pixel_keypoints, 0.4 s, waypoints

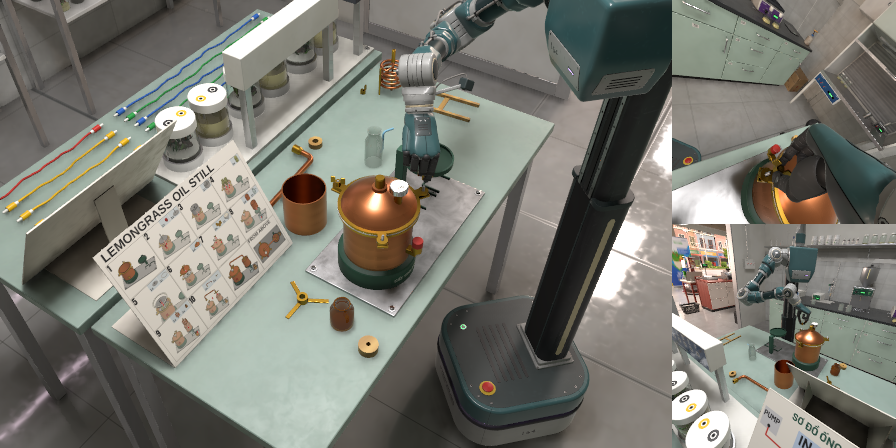R 194 -110 1479, 1 68 73, 7 73 -68, 2, tips 16 35 124, 16 59 125, 7 45 63, -10 43 56, -22 42 51. Base. Camera 1250, -1 -69 -73

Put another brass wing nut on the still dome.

R594369509588429507589436510t499508497i502490497m500500500r500500500l500500500 B500500500
